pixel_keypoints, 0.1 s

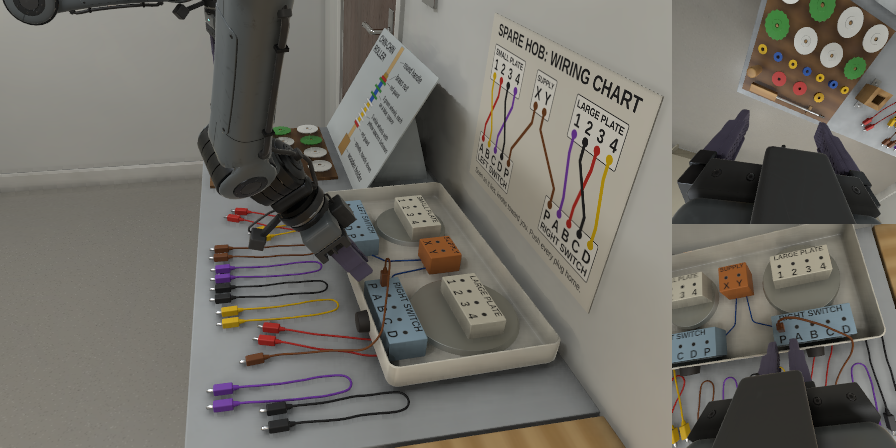R 34 62 816, 57 62 54, 21 52 -83, 17. L -257 -363 1259, -1 84 54, 40 50 -77, 94. Base. Camera 589, 1 -84 -54

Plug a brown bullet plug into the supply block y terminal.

R474465469504547476509569476 L383184500 B500500500
